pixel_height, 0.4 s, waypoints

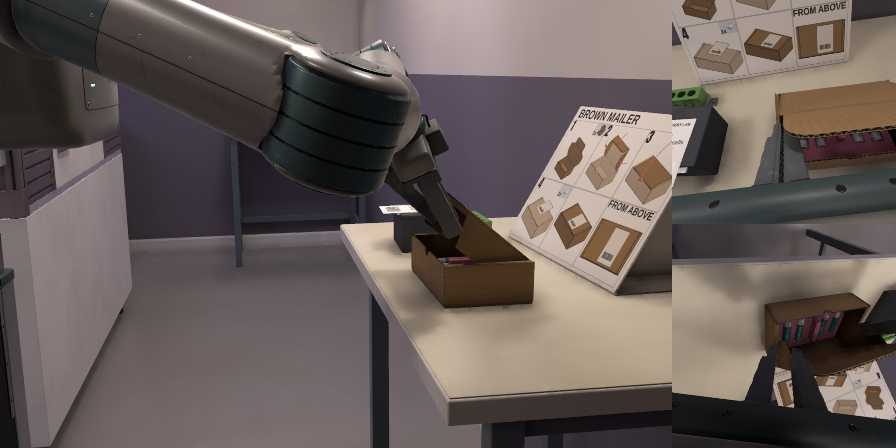R 158 216 1040, 43 80 42, -6 -44 90, 20. L 160 248 1259, 73 68 9, 14 -1 -99, 2. Base. Camera 350, 0 20 98, 100 2 0

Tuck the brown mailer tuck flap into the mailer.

R450213147545498540500 L431214101500499500498 B500500500
